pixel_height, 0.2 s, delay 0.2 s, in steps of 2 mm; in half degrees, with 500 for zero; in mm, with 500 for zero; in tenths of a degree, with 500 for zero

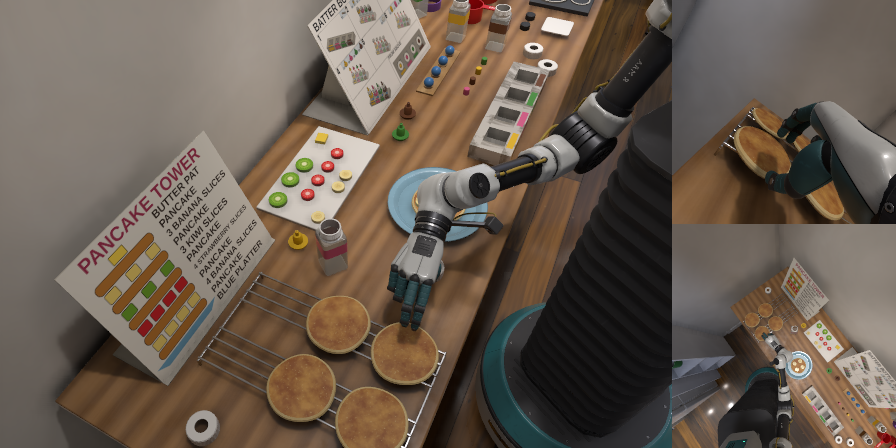R 102 827 466, -21 82 -53, -31 -58 -76, 47, tips 15 16 124, 23 78 125, 6 78 125, -10 40 66, -21 39 59. Base. Camera 1760, -3 77 63, 100 4 0

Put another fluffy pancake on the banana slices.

R414313466500500500500t499500500m500500500r500500500l500500500 B500500500
